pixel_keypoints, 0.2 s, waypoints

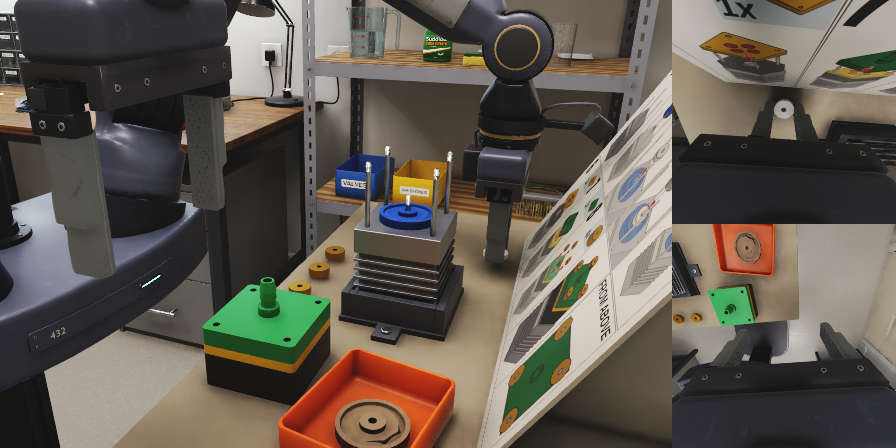R -105 -4 347, 0 93 37, -36 34 -87, 96. L 186 25 685, 0 93 37, -36 34 -87, 27. Camera 301, 0 -93 -37

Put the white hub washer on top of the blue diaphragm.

L673331478660493496663485463
